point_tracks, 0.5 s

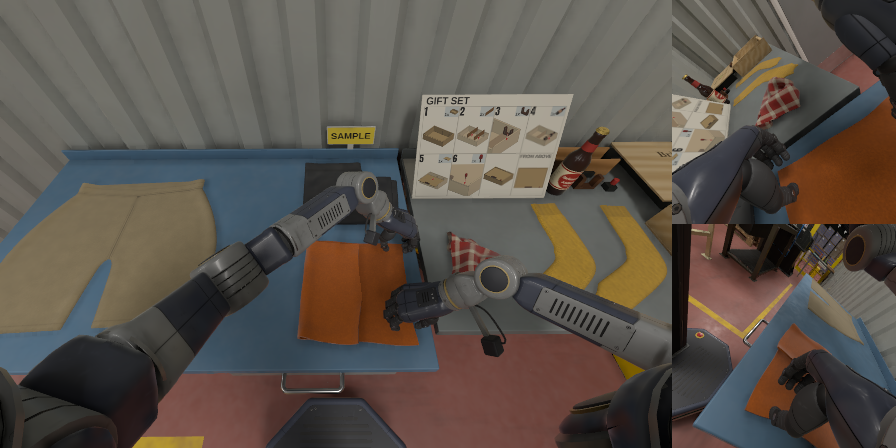R 158 221 635, -1 60 80, -100 -2 1, 32, tips 15 23 124, 21 70 125, 4 71 125, -12 71 122, -28 73 109. L 157 62 756, 0 60 80, -100 -1 1, 33, tips 15 -23 124, 21 -71 125, 4 -71 125, -12 -72 121, -28 -74 109. Base. Head 0 53. Camera 1507, 0 -61 -80
0: (420.0, 302.7, 0.540)
1: (418.8, 323.9, 0.635)
2: (394.9, 323.4, 0.635)
3: (0.015, 0.023, 0.124)
4: (0.021, 0.070, 0.125)
5: (0.004, 0.071, 0.125)
6: (-0.012, 0.071, 0.122)
7: (-0.028, 0.073, 0.109)
10: (403.7, 218.4, 0.660)
11: (384.9, 246.7, 0.756)
12: (405.2, 246.9, 0.756)
13: (0.015, -0.023, 0.124)
14: (0.021, -0.071, 0.125)
15: (0.004, -0.071, 0.125)
16: (-0.012, -0.072, 0.121)
17: (-0.028, -0.074, 0.109)
base: (0.000, 0.000, 0.000)
head: (0.001, 0.918)

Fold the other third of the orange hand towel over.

0: (417.5, 307.0, 0.557)
1: (416.8, 327.1, 0.652)
2: (393.4, 326.6, 0.653)
4: (0.021, 0.071, 0.125)
5: (0.003, 0.071, 0.125)
10: (402.2, 224.1, 0.678)
11: (384.0, 251.0, 0.774)
12: (403.9, 251.2, 0.773)
head: (0.002, 0.917)
